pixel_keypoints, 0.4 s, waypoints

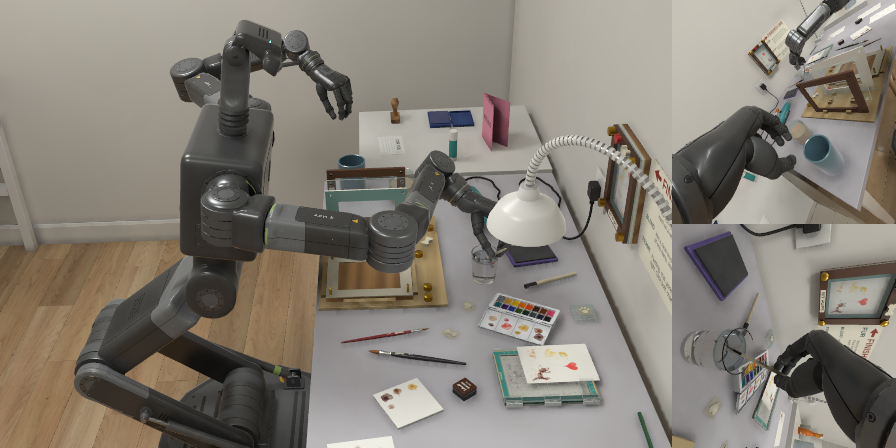R 351 59 1763, 14 97 -21, 99 -15 0, 3, tips 15 36 125, 24 53 125, 6 55 125, -10 40 65, -21 39 58. L 6 -298 2187, 27 91 33, -68 -6 73, 22, tips 15 -28 124, 24 -65 125, 6 -65 125, -10 -41 66, -21 -39 60. Base. Camera 1117, -5 -85 -53

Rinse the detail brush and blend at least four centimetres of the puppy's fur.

R647455497654535497661532497t500502499i500498500m500500500r500500500l501500501 L489272500495336501507335499t500500500i500500500m500500500r500500500l499500500 B500500500
